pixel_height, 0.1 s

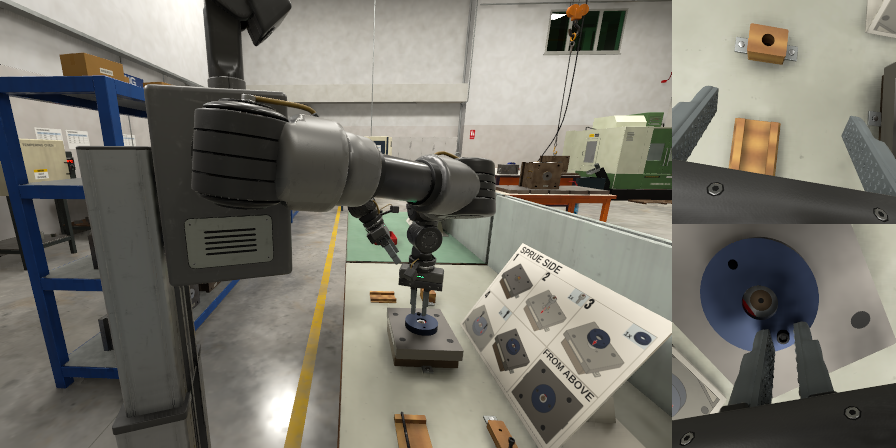R 228 420 755, 0 100 0, -94 0 35, 17. L 206 342 988, 57 82 -8, -13 -1 -99, 98. Base. Camera 515, 0 23 97, 100 0 0

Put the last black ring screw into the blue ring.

R418306103500499500505 L395254172 B500500500
